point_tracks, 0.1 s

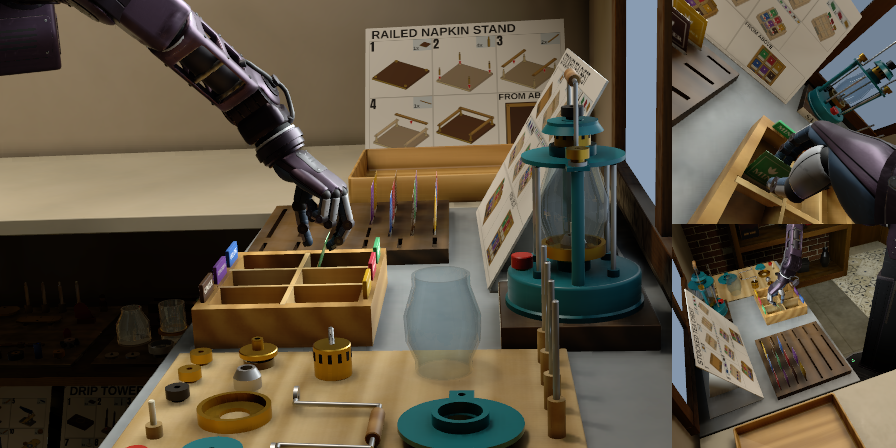R -20 19 1443, -4 98 21, 96 9 -26, 20, tips 13 23 105, 19 55 106, 5 55 105, -8 34 53, -18 33 47. Base. Camera 1263, -6 -97 -24
0: (322.7, 145.6, 1.417)
1: (305.0, 236.5, 1.448)
2: (334.5, 239.4, 1.438)
3: (0.013, 0.023, 0.105)
4: (0.019, 0.055, 0.106)
5: (0.005, 0.055, 0.105)
6: (-0.008, 0.034, 0.053)
7: (-0.018, 0.033, 0.047)
base: (0.000, 0.000, 0.000)

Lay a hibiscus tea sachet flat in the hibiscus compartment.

0: (322.7, 145.1, 1.417)
1: (305.3, 236.0, 1.448)
2: (334.2, 238.8, 1.438)
3: (0.013, 0.024, 0.104)
4: (0.020, 0.055, 0.105)
6: (-0.008, 0.034, 0.054)
7: (-0.018, 0.033, 0.048)
